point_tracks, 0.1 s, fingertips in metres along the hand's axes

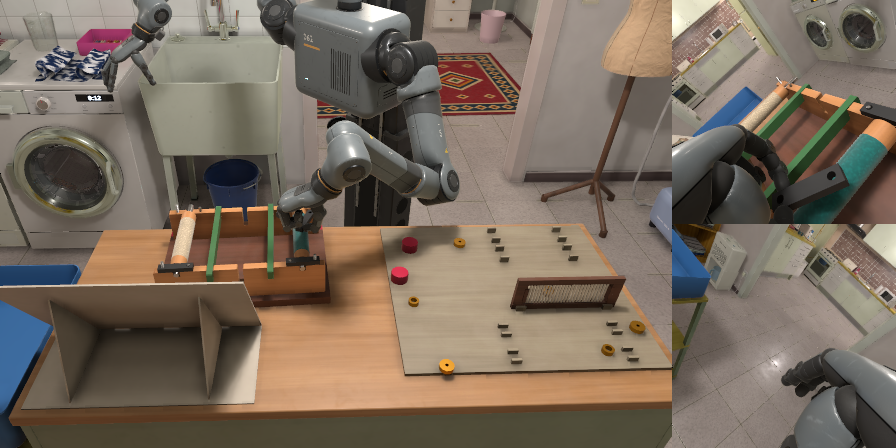R -595 -407 1571, -2 80 60, -93 20 -29, 96, tips 17 -13 122, 29 106 123, 6 107 125, -18 107 121. L -78 14 1150, -1 80 61, 99 11 -12, 4, tips 17 -31 107, 25 -58 109, 6 -45 63, -14 -43 57. Base. Camera 839, 1 -80 -60
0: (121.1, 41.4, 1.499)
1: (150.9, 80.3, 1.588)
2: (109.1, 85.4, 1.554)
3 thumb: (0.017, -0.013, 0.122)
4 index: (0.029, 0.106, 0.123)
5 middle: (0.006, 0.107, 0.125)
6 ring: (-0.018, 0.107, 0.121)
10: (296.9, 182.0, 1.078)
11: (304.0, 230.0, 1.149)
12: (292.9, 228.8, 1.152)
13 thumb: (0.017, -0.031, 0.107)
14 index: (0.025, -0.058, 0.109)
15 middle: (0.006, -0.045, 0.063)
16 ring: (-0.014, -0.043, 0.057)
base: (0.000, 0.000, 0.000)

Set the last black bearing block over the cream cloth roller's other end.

0: (121.0, 41.4, 1.499)
1: (150.8, 80.3, 1.588)
2: (109.1, 85.3, 1.554)
10: (270.5, 173.1, 1.090)
11: (277.6, 221.5, 1.161)
12: (269.2, 219.4, 1.166)
13 thumb: (0.019, -0.041, 0.104)
14 index: (0.024, -0.047, 0.103)
